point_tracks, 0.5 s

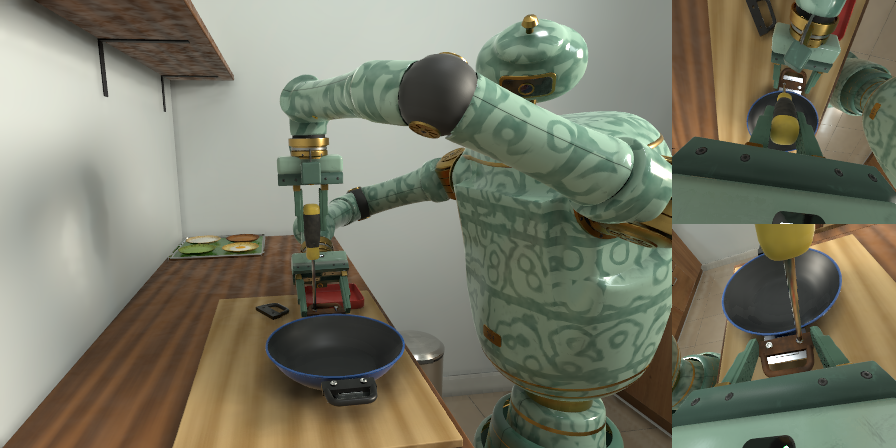R -20 158 832, 14 71 -69, -99 5 -15, 71. L -43 0 787, 2 98 22, 99 -5 10, 29. Base. Camera 384, -1 -98 -19
0: (317.4, 257.7, 0.914)
1: (348.3, 304.6, 0.839)
2: (300.4, 308.3, 0.825)
10: (308.3, 155.3, 0.761)
11: (324.5, 222.3, 0.790)
12: (297.2, 223.6, 0.785)
base: (0.000, 0.000, 0.000)

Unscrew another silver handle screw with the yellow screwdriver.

0: (317.5, 257.6, 0.914)
1: (345.7, 304.7, 0.838)
2: (303.1, 308.0, 0.826)
10: (311.4, 156.0, 0.765)
11: (315.8, 222.3, 0.799)
12: (311.8, 224.6, 0.780)
